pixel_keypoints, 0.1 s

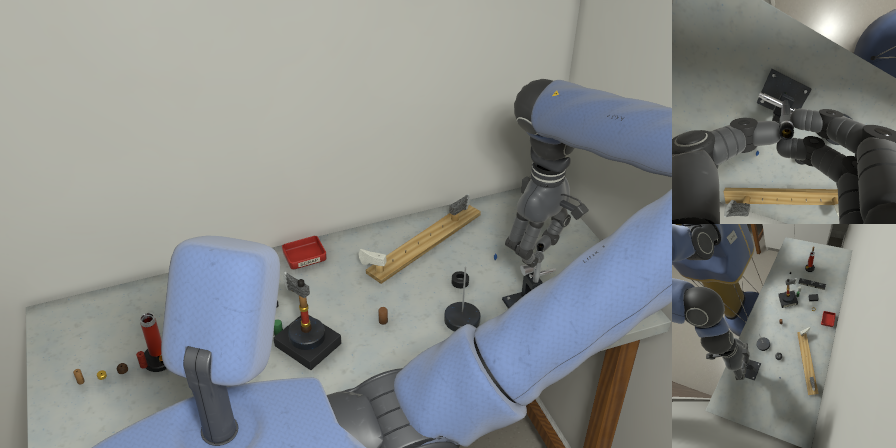R 388 55 1566, 6 77 64, -77 44 -47, 0, tips 0 -13 158, 15 16 161, -15 4 157. Base. Camera 1211, -5 -77 -64

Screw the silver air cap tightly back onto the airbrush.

R706468500703539498696542502t500506496i500492496m500500500
